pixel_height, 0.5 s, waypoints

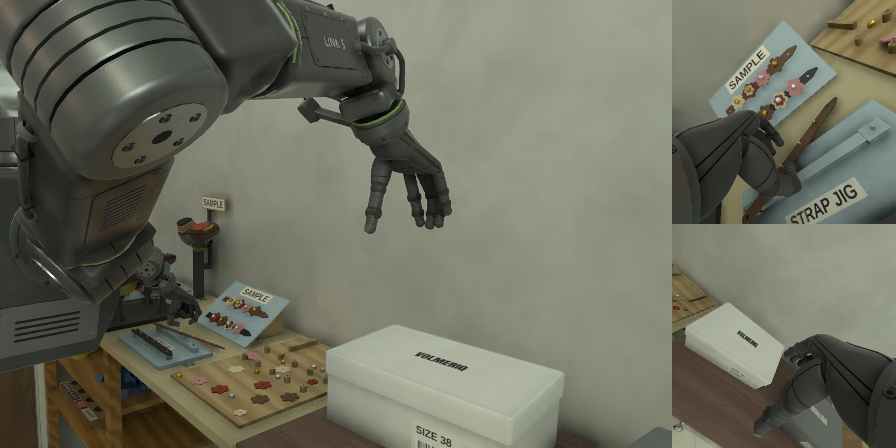R 78 75 614, 0 100 0, 73 0 68, 81, tips 13 -10 103, 18 89 104, 3 90 105, -11 90 102, -24 88 86. L -390 448 1295, -4 100 -4, -70 -5 -72, 14, tips 14 -20 91, 14 -58 92, 5 -37 62, -8 -34 55, -18 -33 50. Base. Camera 494, 0 13 99, 100 -2 0

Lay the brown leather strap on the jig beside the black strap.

R398222419500500500500 L189324045483455531501t500500500i500500500m500500500r500500500l500500500 B500500500
